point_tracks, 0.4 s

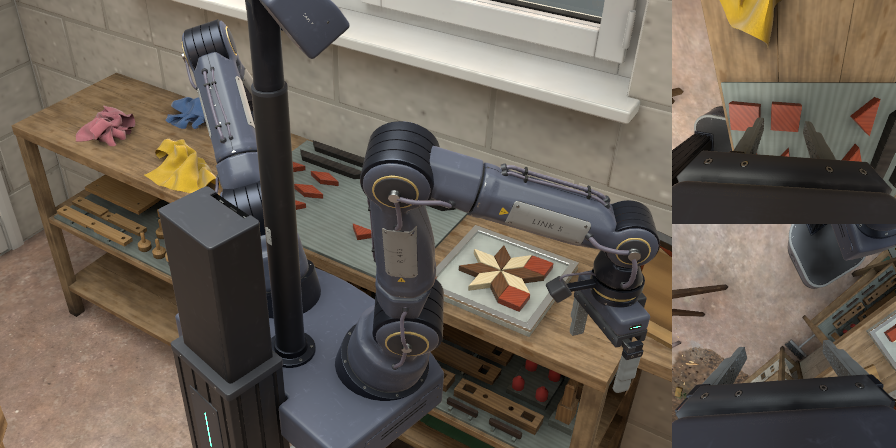R 387 192 1186, 2 80 59, -29 -56 77, 110. L -202 -121 2029, 3 81 59, 64 -47 60, 57. Base. Camera 1174, -3 -80 -60
0: (613.0, 292.1, 1.114)
1: (622.8, 385.3, 1.135)
2: (575.1, 324.2, 1.236)
10: (250.3, 133.4, 1.958)
11: (265.4, 168.4, 2.052)
12: (244.0, 181.6, 2.006)
base: (0.000, 0.000, 0.000)

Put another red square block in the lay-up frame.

0: (613.2, 292.2, 1.114)
1: (622.8, 385.4, 1.135)
2: (575.1, 324.2, 1.236)
10: (250.4, 134.2, 1.959)
11: (265.3, 169.1, 2.053)
12: (243.9, 182.2, 2.007)
